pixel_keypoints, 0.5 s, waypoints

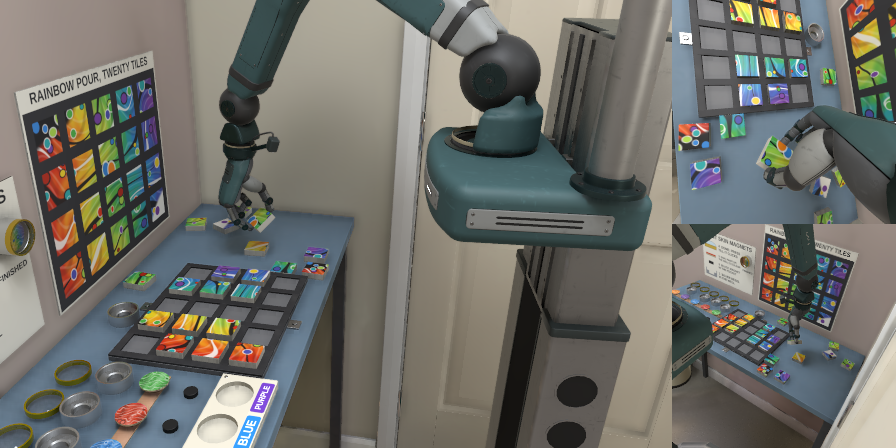R -161 -16 1224, 46 61 64, -72 68 -13, 25, tips 16 19 124, 16 74 125, 6 45 63. Base. Camera 593, 2 -91 -41

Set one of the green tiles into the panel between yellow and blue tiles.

R378462419406501447404521439t501510498i501489498m500500500 B500500500
